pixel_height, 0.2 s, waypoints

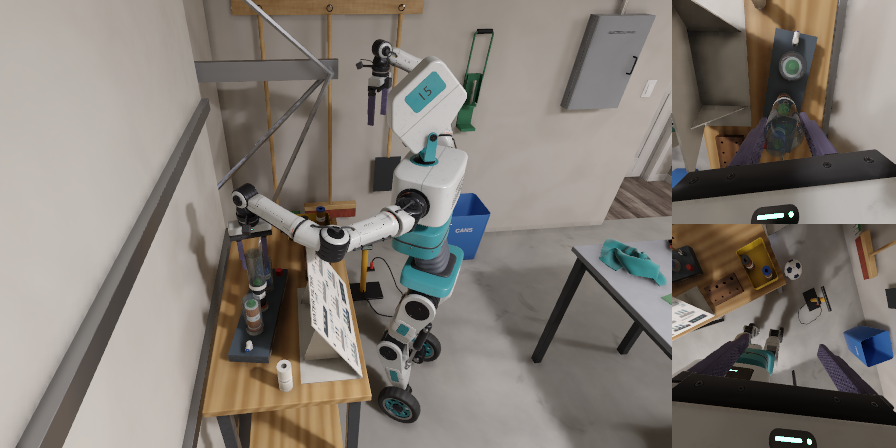R 172 564 1575, 0 100 0, 45 0 89, 128. L -264 859 1002, 0 100 0, -96 0 -28, 59. Base. Camera 1105, 0 57 82, 100 -1 0

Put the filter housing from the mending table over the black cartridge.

R376116541 L255271205500500500489 B500500500
